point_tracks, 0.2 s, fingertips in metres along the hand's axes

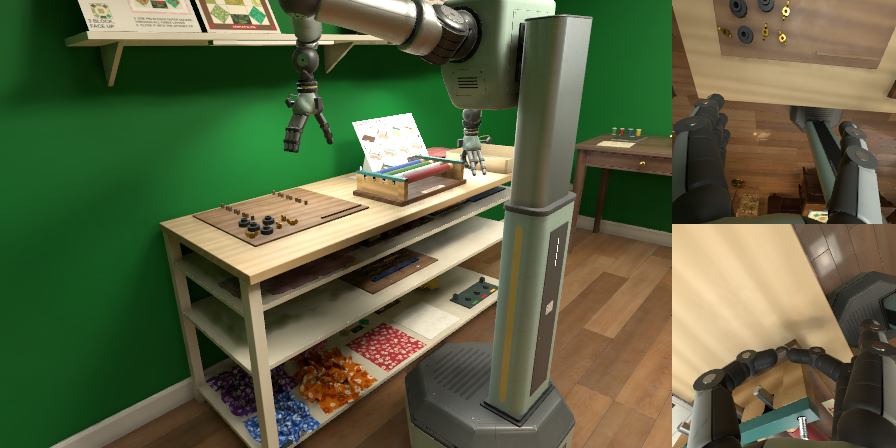R 578 -241 1884, 4 94 34, 22 33 -92, 10, tips 0 -16 129, 23 88 141, 0 11 131, -23 88 141. L -75 -244 1302, 5 94 34, 74 -26 62, 126, tips 0 76 145, 23 -74 147, 0 -74 147, -23 -74 147. Base. Camera 503, -5 -94 -34
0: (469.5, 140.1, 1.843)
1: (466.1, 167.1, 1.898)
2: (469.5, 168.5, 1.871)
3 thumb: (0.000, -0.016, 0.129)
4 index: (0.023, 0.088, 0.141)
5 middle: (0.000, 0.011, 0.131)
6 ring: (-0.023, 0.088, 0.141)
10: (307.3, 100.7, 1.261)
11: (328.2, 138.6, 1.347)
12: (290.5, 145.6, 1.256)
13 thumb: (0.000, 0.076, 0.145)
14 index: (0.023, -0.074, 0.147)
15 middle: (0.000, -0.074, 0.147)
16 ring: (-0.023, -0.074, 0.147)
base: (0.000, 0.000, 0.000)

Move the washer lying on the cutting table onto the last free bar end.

0: (469.7, 128.3, 1.825)
1: (466.9, 156.1, 1.875)
2: (469.3, 156.9, 1.857)
3 thumb: (0.000, -0.013, 0.127)
5 middle: (0.000, 0.006, 0.128)
6 ring: (-0.023, 0.087, 0.141)
10: (307.2, 100.7, 1.261)
11: (328.2, 138.6, 1.347)
12: (290.6, 145.6, 1.256)
